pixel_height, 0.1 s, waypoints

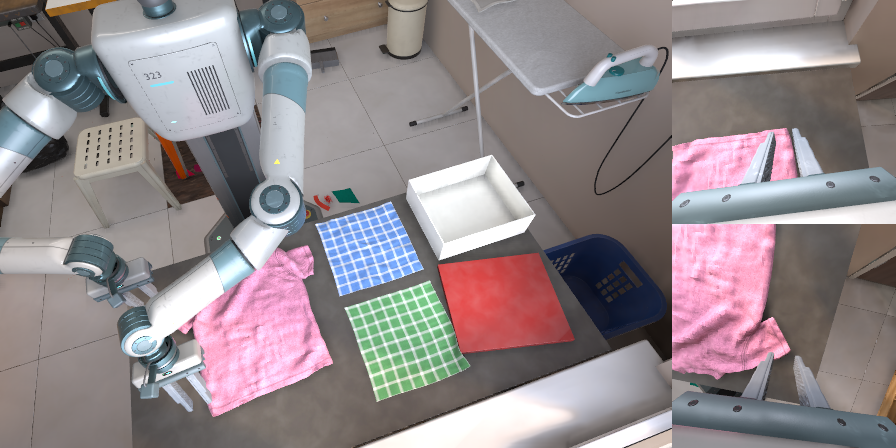R -541 935 372, 0 100 0, -93 0 -38, 36. L -370 936 139, 13 94 -31, -93 0 -37, 31. Base. Camera 1048, -6 85 53, 100 7 0

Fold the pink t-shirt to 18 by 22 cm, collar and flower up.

R152304093501499500500 L200401093500500500497 B500500500
